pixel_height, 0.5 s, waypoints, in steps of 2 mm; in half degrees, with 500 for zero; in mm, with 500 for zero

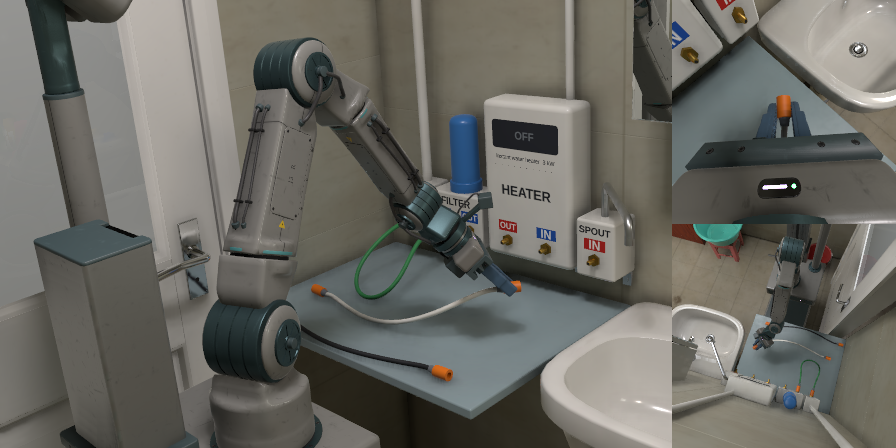R 242 630 1415, 67 74 2, 3 0 -100, 20. Camera 1558, -3 33 95, 100 10 0

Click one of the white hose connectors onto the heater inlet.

R517262467500435500481
